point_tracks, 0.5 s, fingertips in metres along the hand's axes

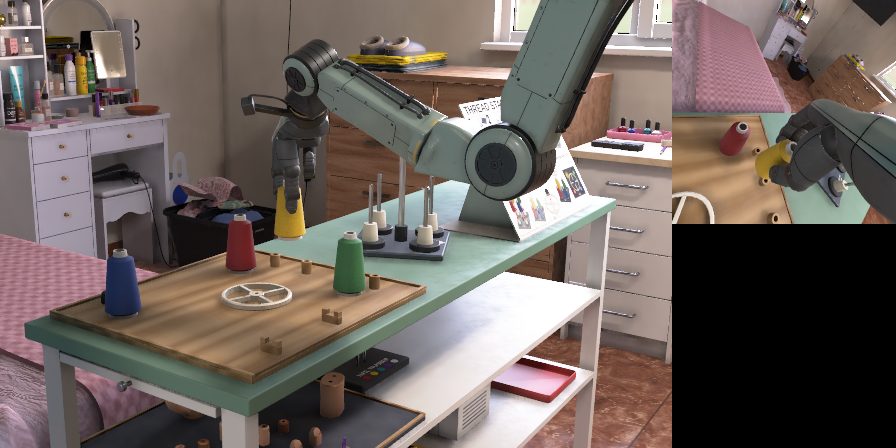R -80 -43 1487, -1 97 25, -18 -25 95, 35, tips 20 27 149, 31 82 150, 8 82 150, -13 50 68. Base. Camera 464, 1 -97 -25
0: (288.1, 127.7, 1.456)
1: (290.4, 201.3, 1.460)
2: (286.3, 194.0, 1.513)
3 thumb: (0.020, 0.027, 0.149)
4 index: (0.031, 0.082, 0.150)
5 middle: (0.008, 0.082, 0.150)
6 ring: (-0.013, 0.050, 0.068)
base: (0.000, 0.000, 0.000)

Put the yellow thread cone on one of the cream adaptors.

0: (331.2, 82.3, 1.513)
1: (333.6, 152.5, 1.526)
2: (326.8, 148.4, 1.563)
3 thumb: (0.021, 0.040, 0.147)
4 index: (0.030, 0.075, 0.149)
5 middle: (0.007, 0.076, 0.148)
6 ring: (-0.013, 0.051, 0.067)
